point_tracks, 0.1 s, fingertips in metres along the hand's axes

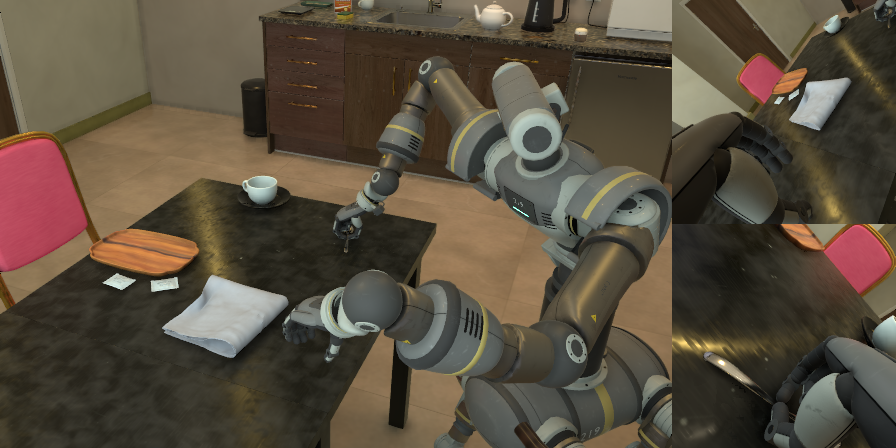R 29 42 1738, -2 88 47, -99 -8 12, 0, tips 14 29 91, 16 43 92, 5 37 54, -8 33 49, -18 33 44. L -25 179 934, -12 80 59, 60 53 -60, 36, tips 13 -15 104, 18 -64 105, 3 -64 105, -11 -64 102, -23 -66 91. Camera 865, 1 -88 -48
0: (346.5, 199.2, 1.681)
1: (349.0, 238.5, 1.736)
2: (341.8, 237.9, 1.739)
3 thumb: (0.014, 0.029, 0.091)
4 index: (0.016, 0.043, 0.092)
5 middle: (0.005, 0.037, 0.054)
6 ring: (-0.008, 0.033, 0.049)
7 little: (-0.018, 0.033, 0.044)
10: (327.1, 283.4, 0.864)
11: (329.1, 355.7, 0.918)
12: (307.0, 331.3, 0.951)
13 thumb: (0.013, -0.015, 0.104)
14 index: (0.018, -0.064, 0.105)
15 middle: (0.003, -0.064, 0.105)
16 ring: (-0.011, -0.064, 0.102)
17 little: (-0.023, -0.066, 0.091)

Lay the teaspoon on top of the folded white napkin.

0: (346.5, 197.2, 1.678)
1: (349.0, 236.6, 1.734)
2: (341.8, 236.0, 1.736)
3 thumb: (0.015, 0.036, 0.088)
4 index: (0.017, 0.037, 0.089)
5 middle: (0.005, 0.038, 0.053)
6 ring: (-0.008, 0.034, 0.048)
7 little: (-0.018, 0.034, 0.044)
10: (327.0, 283.2, 0.864)
11: (329.0, 355.6, 0.918)
12: (306.9, 331.1, 0.951)
14 index: (0.018, -0.064, 0.106)
15 middle: (0.003, -0.064, 0.106)
17 little: (-0.023, -0.065, 0.092)
